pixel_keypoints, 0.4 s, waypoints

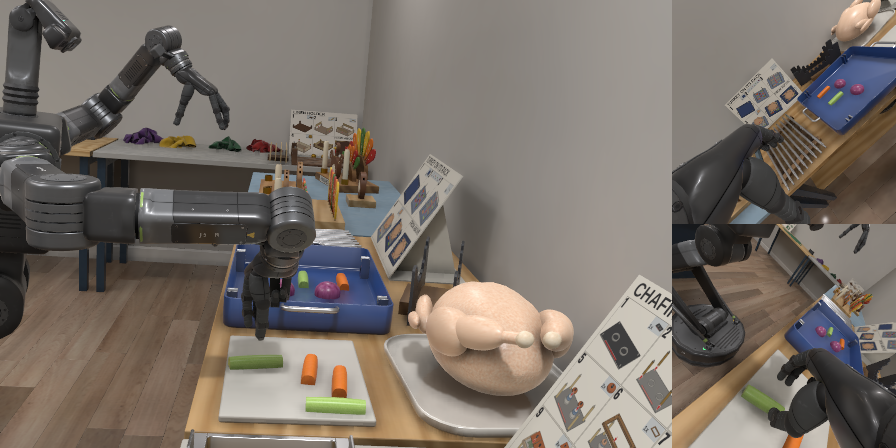R -125 159 1143, -8 97 21, -29 -23 93, 40, tips 15 19 124, 24 74 126, 6 74 125, -10 40 66, -21 39 60. L -345 -256 1827, -8 97 21, -99 -10 7, 96, tips 15 12 123, 21 -106 124, 4 -106 125, -13 -107 122, -28 -104 102. Base. Camera 1349, 8 -97 -21

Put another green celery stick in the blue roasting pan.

R424589510423708510417685510t500500500m500500500r500500500l500500500 L366276500342345500386351500
